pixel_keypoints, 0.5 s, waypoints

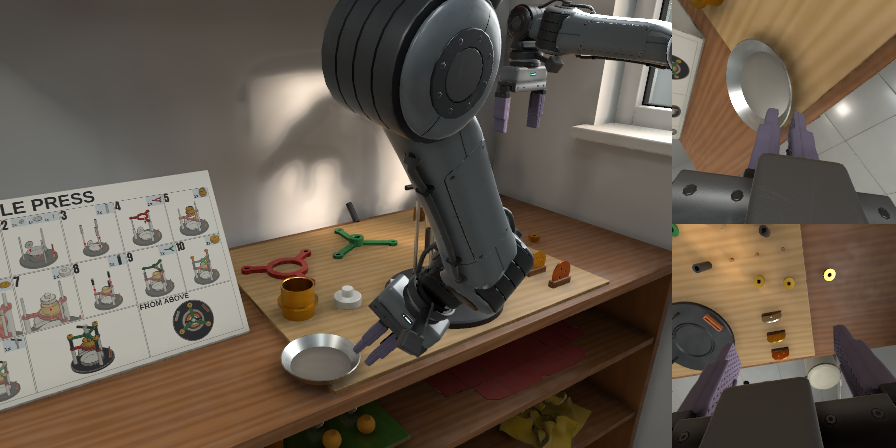R 399 -219 1125, 1 93 36, 86 -19 48, 94. L 48 184 750, -53 63 57, 69 71 -14, 13. Base. Camera 505, -1 -93 -36

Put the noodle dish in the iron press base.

R686265500 L566651536526725532510700532
